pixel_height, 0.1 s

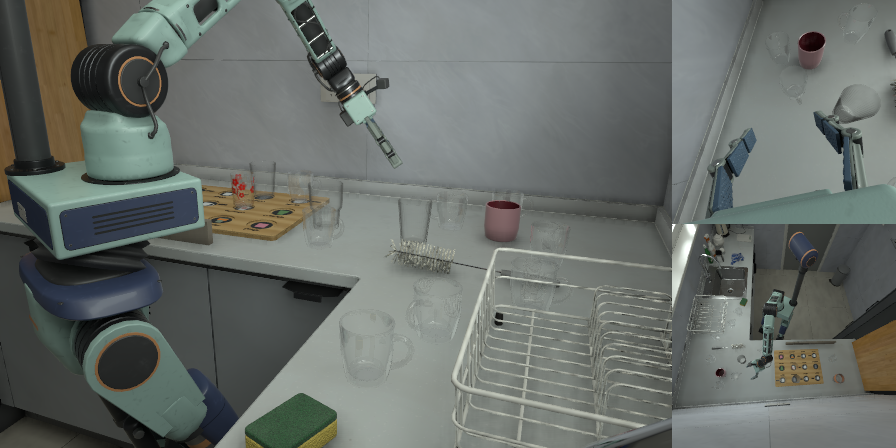R 142 271 1358, 57 82 1, 1 0 -100, 100. Base. Camera 447, 0 31 95, 100 1 0

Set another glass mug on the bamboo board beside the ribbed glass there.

R413160167500512500500 B500500500
